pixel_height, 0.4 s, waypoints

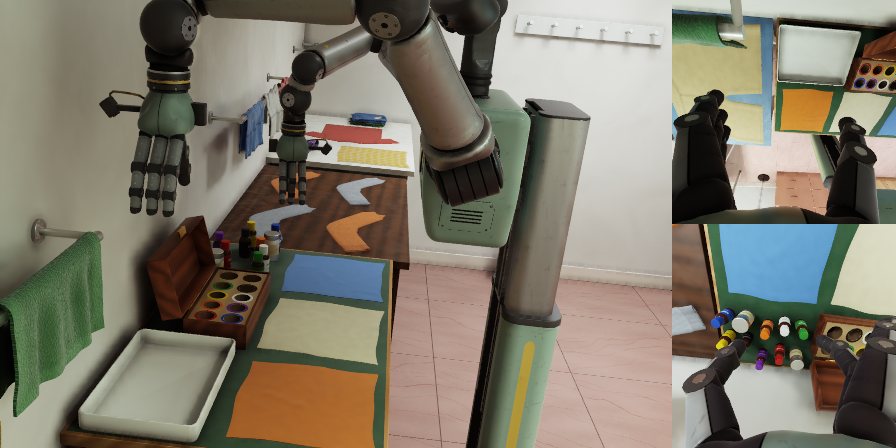R -76 505 1668, 0 100 0, 12 0 -99, 82, tips 0 -55 145, 23 100 132, 0 45 146, -23 100 132. L -223 310 991, 0 100 0, 9 0 100, 126, tips 0 76 145, 23 -74 147, 0 -74 147, -23 -74 147. Base. Camera 733, 3 33 94, 100 -8 0

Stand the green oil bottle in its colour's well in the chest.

R273207191500467501472t500513500i500503498m500485500r500503498 L168188423500500500500 B500500500
